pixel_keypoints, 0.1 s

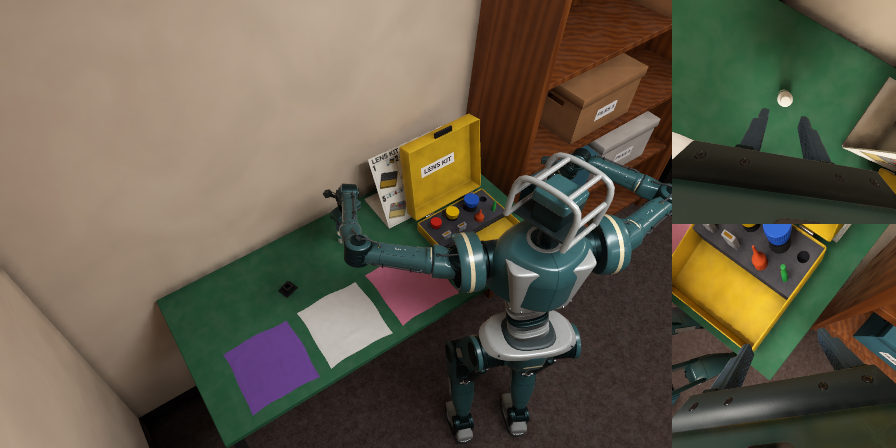R 763 -112 2096, -37 53 76, 17 -77 62, 90. L 29 1 2138, -7 53 84, 73 -55 41, 42. Base. Camera 1764, -7 -64 -77

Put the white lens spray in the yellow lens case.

R724425500 L507474506510493506499506506 B500500500
